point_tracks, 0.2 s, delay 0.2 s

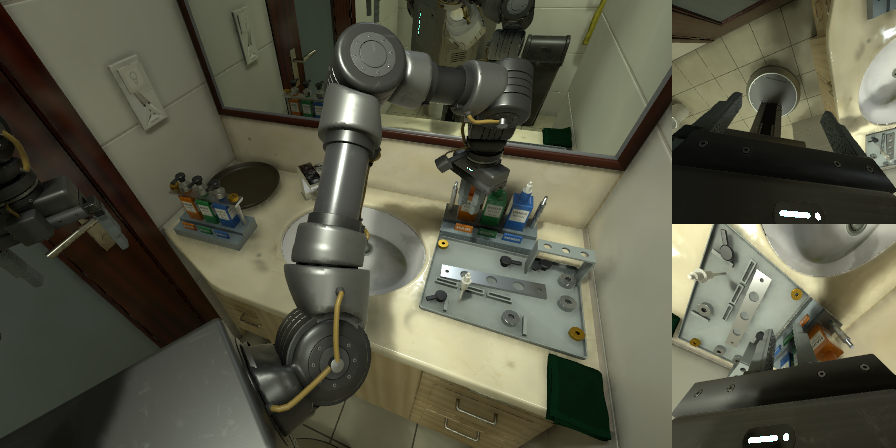R 303 -45 725, 9 70 71, -45 -61 65, 26. L -394 53 487, 9 70 71, 83 -44 33, 110. Base. Camera 690, -9 -70 -71
0: (479.8, 158.9, 0.640)
1: (475.1, 208.9, 0.710)
2: (460.5, 197.5, 0.740)
10: (16.0, 197.9, 0.402)
11: (123.1, 238.0, 0.509)
12: (29.4, 278.2, 0.466)
base: (0.000, 0.000, 0.000)

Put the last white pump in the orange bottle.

0: (482.9, 202.5, 0.568)
1: (477.1, 253.7, 0.638)
2: (461.0, 239.1, 0.668)
10: (16.5, 198.0, 0.402)
11: (123.6, 238.0, 0.508)
12: (29.9, 278.3, 0.465)
